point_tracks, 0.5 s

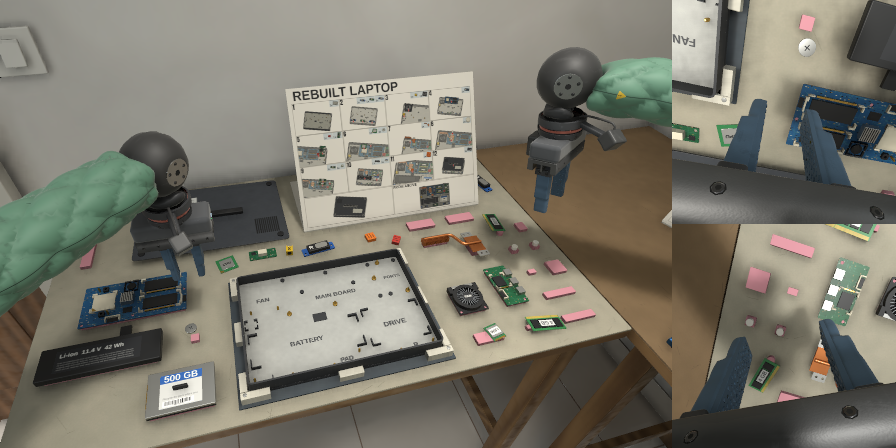R 381 -48 759, 13 83 54, -71 46 -53, 57. L -247 76 710, -1 75 66, -97 16 -19, 29. Camera 635, 1 -75 -66
0: (558.8, 132.4, 0.694)
1: (557.9, 187.1, 0.779)
2: (538.7, 205.4, 0.738)
10: (169.3, 213.8, 0.630)
11: (171.8, 271.3, 0.705)
12: (202.3, 266.0, 0.715)

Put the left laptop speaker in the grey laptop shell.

0: (547.7, 123.5, 0.762)
1: (552.4, 187.3, 0.813)
2: (511.5, 185.1, 0.817)
10: (169.3, 213.8, 0.630)
11: (171.8, 271.3, 0.705)
12: (202.3, 266.1, 0.715)
